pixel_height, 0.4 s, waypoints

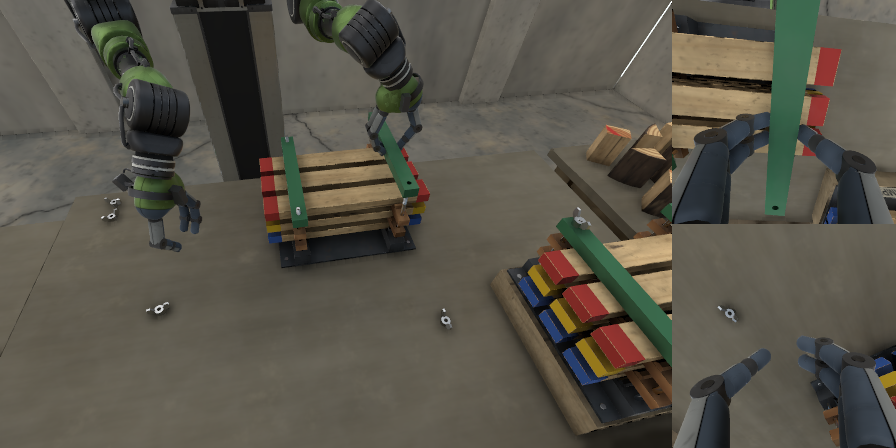R -282 495 399, 0 100 2, 23 -2 97, 29, tips 0 -23 145, 12 22 147, -12 23 147. L 130 423 603, 1 100 0, 98 -1 19, 24, tips 0 21 144, 12 -21 146, -12 -21 146. Base. Camera 629, 2 75 66, 100 -3 0

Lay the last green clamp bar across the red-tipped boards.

R158295057499463499501t500500500i500500500m500500500 L390144207500500500485t500484495i500516494m500515494 B500500500
